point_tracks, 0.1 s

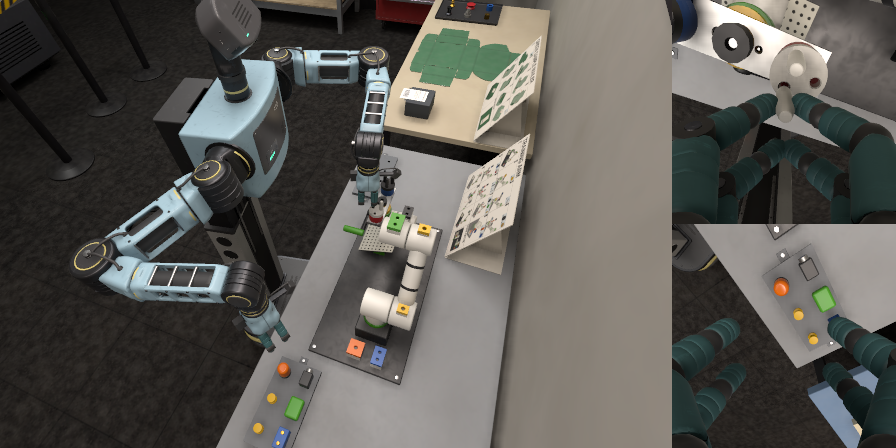R -154 242 860, 6 60 80, 61 61 -50, 58, tips 18 -37 131, 19 37 131, -19 37 131, -19 -37 131. L 94 -72 1139, 4 58 81, -2 81 -58, 7, tips 19 12 131, 19 -11 131, -19 -5 130, -19 6 130. Base. Camera 1896, -6 -60 -80
0: (255.4, 306.8, 0.764)
1: (258.9, 316.4, 0.879)
2: (276.8, 342.1, 0.840)
3: (0.018, -0.037, 0.131)
4: (0.019, 0.037, 0.131)
5: (-0.019, 0.037, 0.131)
6: (-0.019, -0.037, 0.131)
10: (367.1, 171.4, 1.041)
11: (366.3, 202.4, 1.131)
12: (366.0, 195.6, 1.147)
13: (0.019, 0.012, 0.131)
14: (0.019, -0.011, 0.131)
15: (-0.019, -0.005, 0.130)
16: (-0.019, 0.006, 0.130)
base: (0.000, 0.000, 0.000)

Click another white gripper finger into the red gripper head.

0: (255.4, 306.6, 0.764)
1: (258.8, 316.3, 0.879)
2: (276.7, 342.0, 0.840)
3: (0.018, -0.038, 0.131)
5: (-0.019, 0.038, 0.131)
6: (-0.019, -0.038, 0.131)
10: (367.0, 171.6, 1.043)
11: (366.5, 201.7, 1.135)
12: (366.3, 196.6, 1.146)
13: (0.019, -0.012, 0.118)
14: (0.019, 0.023, 0.108)
15: (-0.019, 0.028, 0.106)
16: (-0.019, -0.026, 0.107)
